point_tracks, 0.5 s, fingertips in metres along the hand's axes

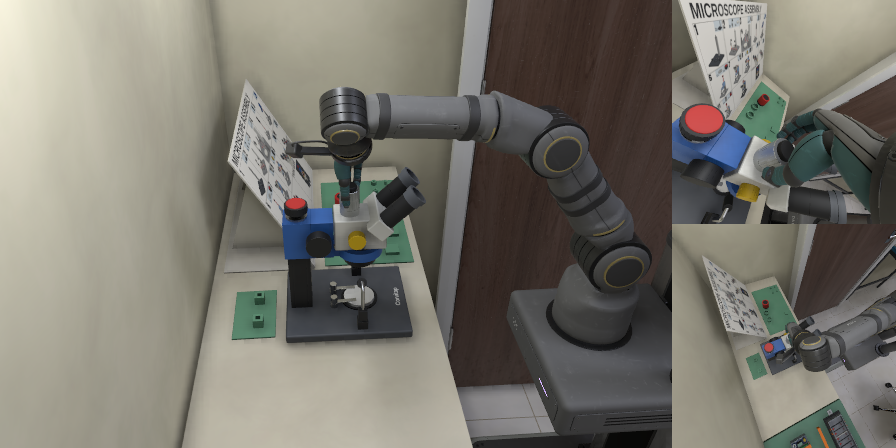R 22 -53 992, 2 82 57, 20 -56 81, 41, tips 12 12 104, 20 66 105, 5 66 105. Base. Camera 1597, -2 -82 -57
0: (347.7, 126.9, 0.924)
1: (344.6, 201.3, 0.967)
2: (351.2, 182.8, 1.016)
3 thumb: (0.012, 0.012, 0.104)
4 index: (0.020, 0.066, 0.105)
5 middle: (0.005, 0.066, 0.105)
base: (0.000, 0.000, 0.000)

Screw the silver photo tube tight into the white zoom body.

0: (347.2, 124.6, 0.921)
1: (350.0, 199.3, 0.964)
2: (345.2, 180.7, 1.014)
3 thumb: (0.012, 0.011, 0.104)
